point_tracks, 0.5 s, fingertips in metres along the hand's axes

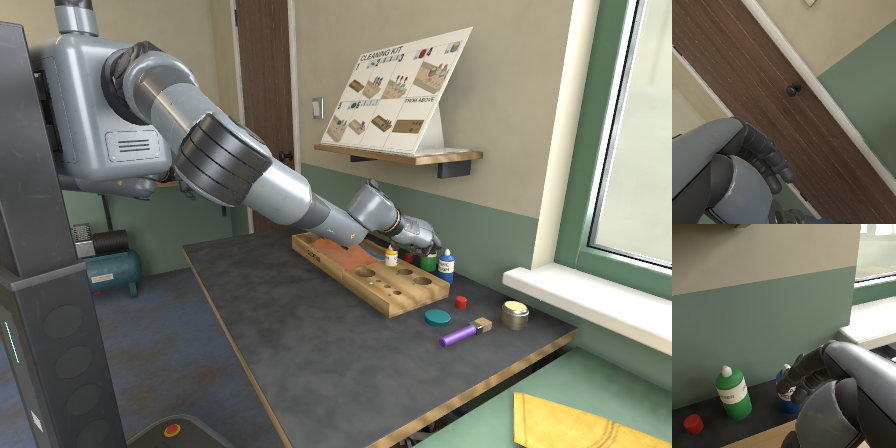R 185 55 881, 6 53 84, 100 2 -8, 58, tips 17 10 124, 27 84 125, 6 85 125, -13 40 67. L -491 -110 1255, 13 68 72, -20 73 -66, 25, tips 17 -26 123, 25 -67 124, 6 -67 124, -14 -67 121. Camera 417, -1 -96 -29
0: (417.0, 219.0, 0.779)
1: (394.4, 245.2, 0.884)
2: (426.9, 245.9, 0.877)
3 thumb: (0.017, 0.010, 0.124)
4 index: (0.027, 0.084, 0.125)
5 middle: (0.006, 0.085, 0.125)
6 ring: (-0.013, 0.040, 0.067)
10: (179.2, 163.8, 1.169)
11: (191.2, 195.8, 1.240)
12: (197.2, 187.2, 1.270)
13 thumb: (0.017, -0.026, 0.123)
14 index: (0.025, -0.067, 0.124)
15 middle: (0.006, -0.067, 0.124)
16 ring: (-0.014, -0.067, 0.121)

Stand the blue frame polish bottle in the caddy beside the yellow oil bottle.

0: (451.1, 223.8, 0.759)
1: (424.7, 249.2, 0.866)
2: (458.5, 250.4, 0.857)
3 thumb: (0.017, 0.009, 0.124)
4 index: (0.027, 0.085, 0.125)
10: (179.3, 163.8, 1.169)
11: (191.4, 195.8, 1.240)
12: (197.3, 187.1, 1.270)
13 thumb: (0.017, -0.026, 0.124)
14 index: (0.026, -0.068, 0.125)
15 middle: (0.006, -0.068, 0.124)
16 ring: (-0.014, -0.068, 0.121)
